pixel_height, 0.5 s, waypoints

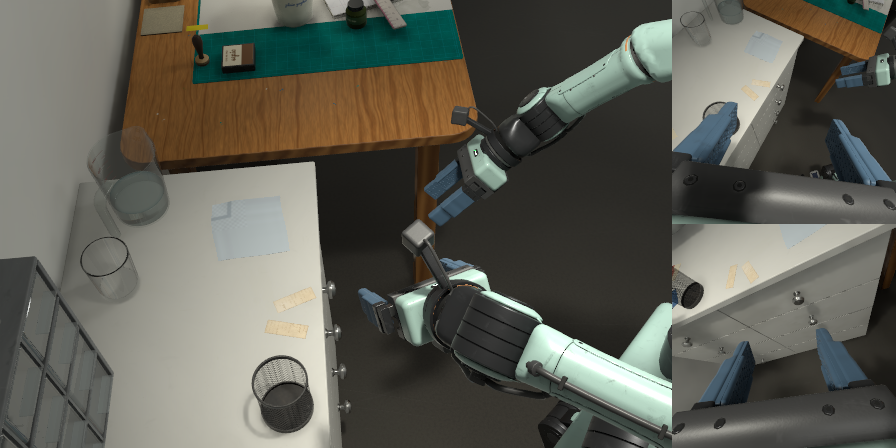R 95 1017 799, -72 66 -21, -2 28 96, 66. L 30 769 483, -31 68 67, 92 4 39, 94. Camera 1272, -6 80 60, 100 7 0

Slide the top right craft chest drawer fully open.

R356268090498494497500
